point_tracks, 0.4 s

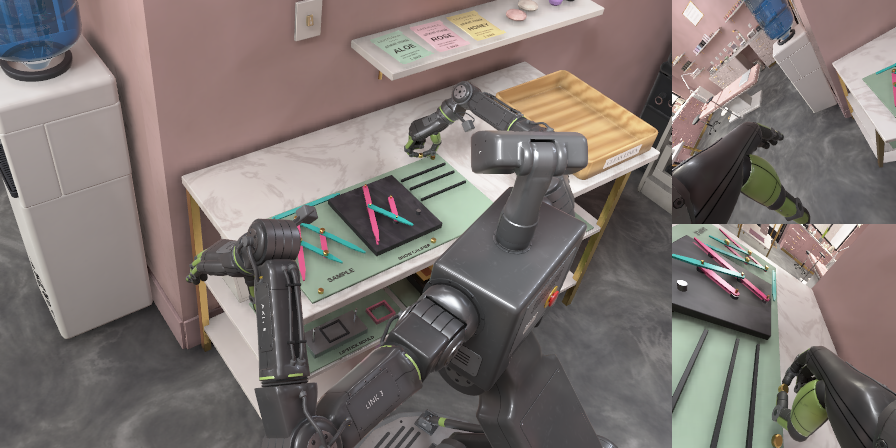R 238 -190 2036, -7 72 69, -99 5 -15, 2, tips 18 34 106, 18 58 108, 7 43 67, -10 40 59, -21 40 54. L -176 110 1219, -7 72 69, 78 47 -41, 96, tips 15 12 123, 21 -106 124, 4 -106 125, -13 -107 122, -28 -104 102. Base. Camera 1289, 7 -72 -69
0: (425.3, 121.7, 1.953)
1: (422.3, 156.0, 2.037)
2: (414.8, 156.2, 2.034)
3: (0.018, 0.034, 0.106)
4: (0.018, 0.058, 0.108)
5: (0.007, 0.043, 0.067)
6: (-0.010, 0.040, 0.059)
7: (-0.021, 0.040, 0.054)
10: (229.3, 237.7, 1.137)
11: (256.7, 305.0, 1.196)
12: (207.6, 270.6, 1.243)
13: (0.015, 0.012, 0.123)
14: (0.021, -0.106, 0.124)
15: (0.004, -0.106, 0.125)
16: (-0.013, -0.107, 0.122)
17: (-0.028, -0.104, 0.102)
base: (0.000, 0.000, 0.000)

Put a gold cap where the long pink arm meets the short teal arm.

0: (411.4, 128.8, 1.883)
1: (408.5, 164.1, 1.968)
2: (401.5, 164.3, 1.964)
3: (0.018, 0.036, 0.105)
4: (0.019, 0.054, 0.106)
5: (0.007, 0.044, 0.066)
6: (-0.010, 0.041, 0.058)
7: (-0.021, 0.041, 0.053)
10: (229.5, 238.0, 1.136)
11: (256.9, 305.3, 1.195)
12: (207.7, 270.8, 1.243)
